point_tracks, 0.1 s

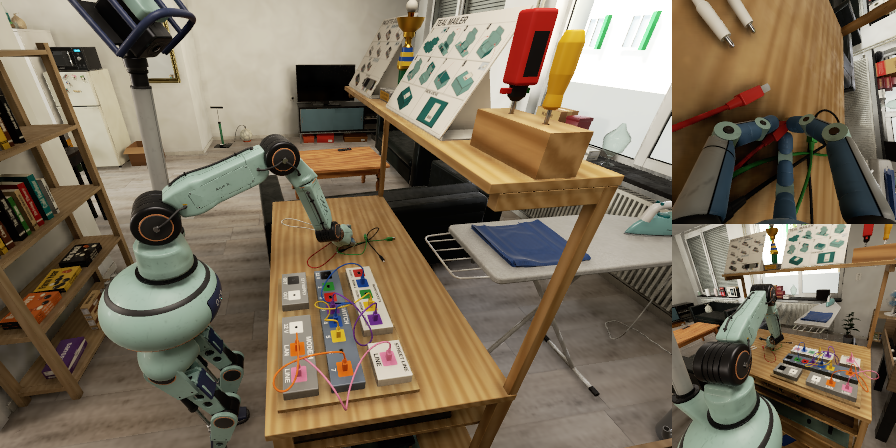R 57 59 1377, 34 12 93, 91 -30 -29, 11, tips 0 -15 146, 11 6 145, -10 8 145. Base. Camera 1580, 0 -87 -50
0: (338.8, 234.2, 1.265)
1: (344.7, 237.6, 1.382)
2: (351.2, 235.5, 1.373)
3: (0.000, -0.015, 0.146)
4: (0.011, 0.006, 0.145)
5: (-0.010, 0.008, 0.145)
base: (0.000, 0.000, 0.000)

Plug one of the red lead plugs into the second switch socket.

0: (338.8, 235.1, 1.268)
1: (344.9, 238.3, 1.384)
2: (350.9, 236.5, 1.375)
3: (0.000, -0.013, 0.145)
5: (-0.009, 0.005, 0.144)
